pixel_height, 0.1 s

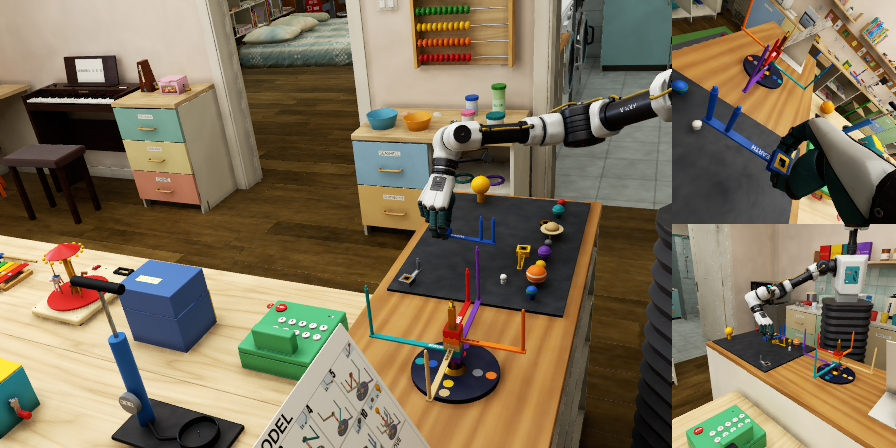R 170 771 1367, 0 100 0, -49 0 -87, 26, tips 15 25 124, 23 67 125, 7 67 125, -10 41 57, -21 40 52. Base. Camera 894, -6 46 88, 99 13 0

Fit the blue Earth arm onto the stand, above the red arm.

R439215178500521499485t502521494i498487496m499489496r499501499l500500500 B500500500
